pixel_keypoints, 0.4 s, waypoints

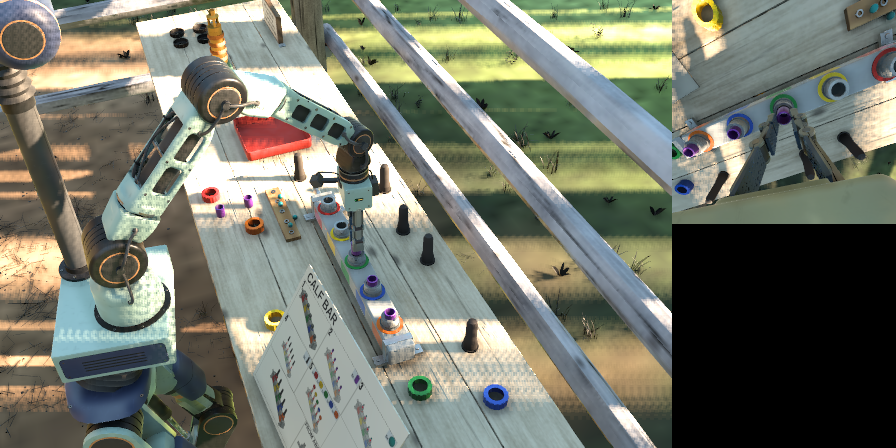R 47 33 1698, 5 75 66, -19 -64 75, 23. Base. Camera 1268, -5 -75 -65

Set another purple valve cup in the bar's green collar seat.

R518465504521533506517518503
